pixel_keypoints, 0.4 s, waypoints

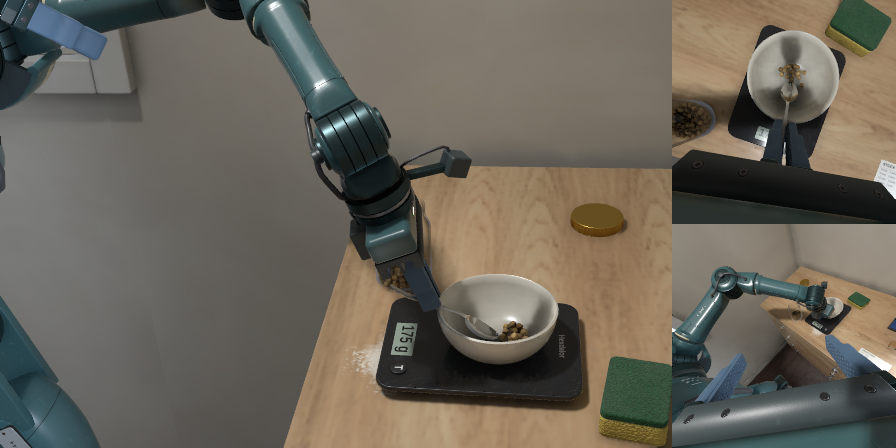R -235 -166 784, 54 22 81, 70 42 -58, 110. L 101 77 1050, 41 78 48, -5 55 -84, 7. Camera 1572, -8 -86 -50

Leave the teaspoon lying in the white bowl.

L549475500591622493590586507
